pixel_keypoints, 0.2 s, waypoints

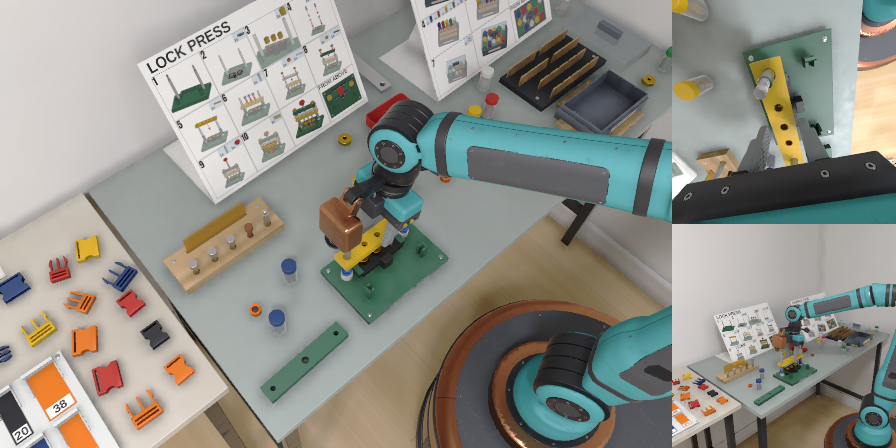R 73 10 1002, -11 60 79, 64 65 -41, 40. Camera 949, 0 -54 -84

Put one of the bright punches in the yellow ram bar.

R536421461515473468535509465
